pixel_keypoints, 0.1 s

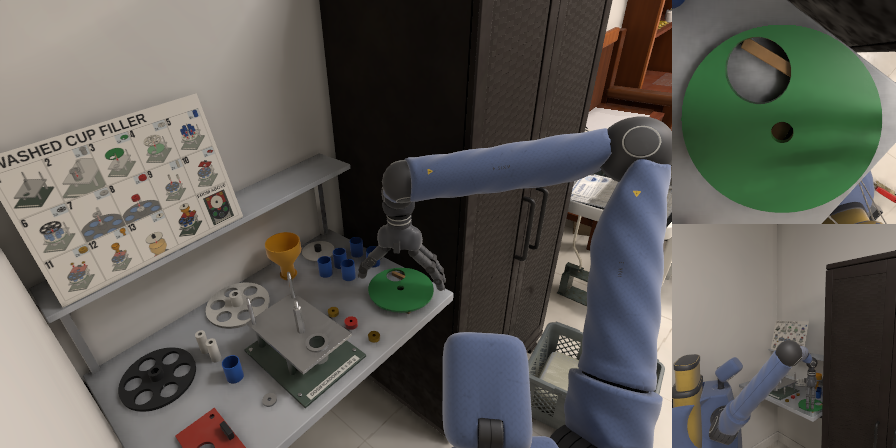R 174 147 1205, 10 84 54, 96 7 -29, 152, tips 0 -106 167, 15 105 169, -15 105 169. Base. Camera 838, -10 -84 -54

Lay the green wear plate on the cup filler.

R562527501532576501596586501t500499501i500500500m500500500 B500500500
